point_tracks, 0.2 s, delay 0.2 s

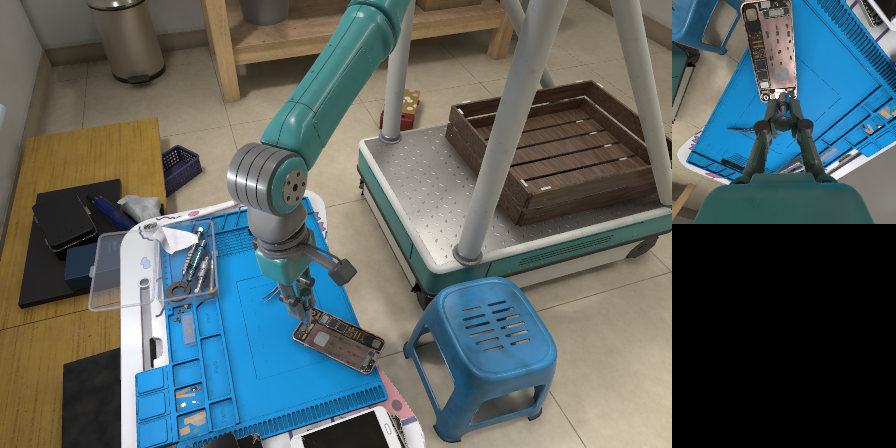R -52 119 706, 12 74 67, -53 61 -58, 14. Camera 673, 1 -69 -72
0: (285.1, 246.2, 0.626)
1: (306.7, 294.6, 0.716)
2: (293.5, 310.9, 0.696)

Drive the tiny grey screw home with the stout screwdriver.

0: (285.4, 247.5, 0.627)
1: (305.3, 297.7, 0.715)
2: (295.6, 309.7, 0.700)
